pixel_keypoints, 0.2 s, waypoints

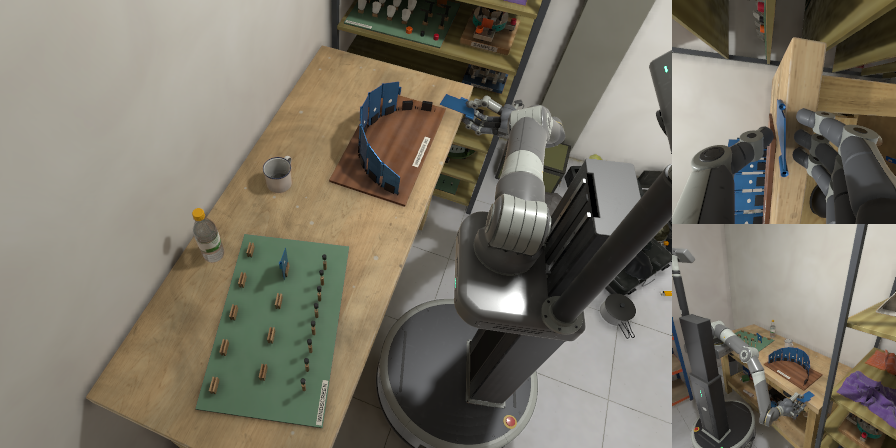R 488 -408 1871, -85 -35 39, 14 56 82, 27, tips 0 -27 176, 30 25 178, 0 24 178, -30 24 178. Base. Camera 1338, 0 -55 -83

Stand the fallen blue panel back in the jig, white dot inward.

R666343500634324502633335498t500505500i500495500m500495500r500495500 B501500500
